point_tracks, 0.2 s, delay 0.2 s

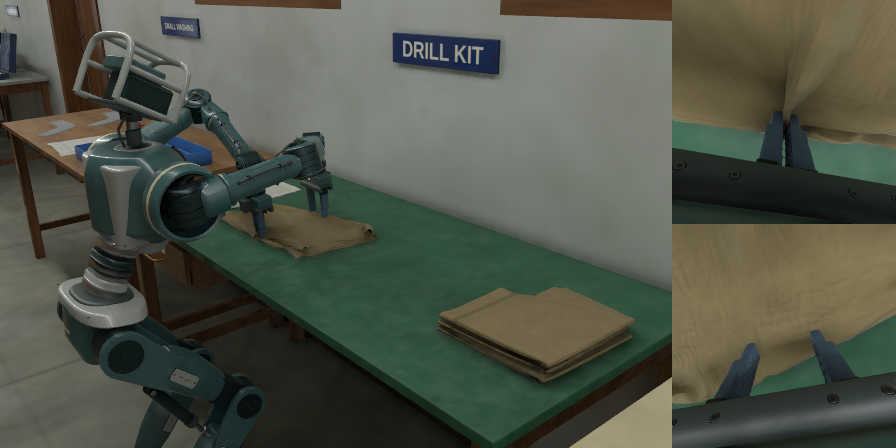R -52 -41 2045, 8 93 37, -55 -27 79, 58. L -216 24 1955, 10 91 40, 59 26 -76, 5. Base. Camera 1519, -4 -94 -35
0: (314.1, 171.1, 2.001)
1: (324.7, 212.6, 2.015)
2: (310.8, 206.0, 2.076)
10: (253.6, 192.6, 1.908)
11: (262.0, 232.7, 1.946)
12: (257.5, 230.2, 1.965)
base: (0.000, 0.000, 0.000)

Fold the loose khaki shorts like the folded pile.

0: (313.6, 178.2, 2.007)
1: (324.2, 219.5, 2.021)
2: (310.3, 212.7, 2.082)
10: (253.6, 192.7, 1.908)
11: (261.5, 232.5, 1.948)
12: (257.9, 230.6, 1.963)
